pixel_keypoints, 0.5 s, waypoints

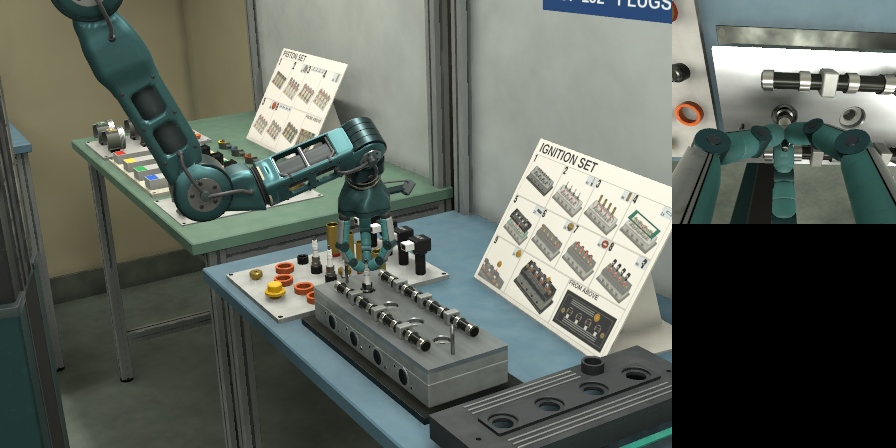R 54 67 1636, 6 95 32, -1 32 -95, 5, tips 0 -9 149, 9 5 150, -12 7 151. Base. Camera 715, -6 -94 -33

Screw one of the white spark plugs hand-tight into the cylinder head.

R526457499534552496525558504t500501500i499499499m502499499 B500500500
